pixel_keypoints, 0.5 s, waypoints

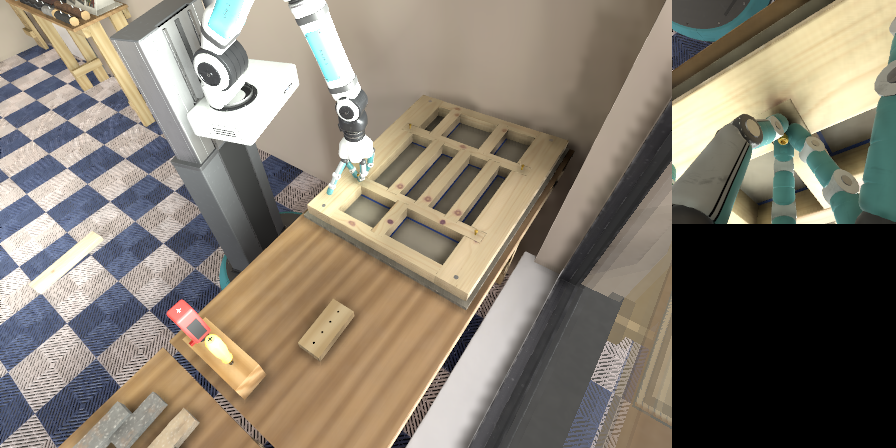R 69 -152 1197, 11 63 77, 84 35 -41, 3, tips 0 -8 148, 110 -36 132, 5 7 148, -7 9 148, -108 -35 134. Base. Camera 900, -11 -63 -77

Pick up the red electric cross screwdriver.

R518380500516422502526428498t500492499i502500499m504506498r496505499l497499498
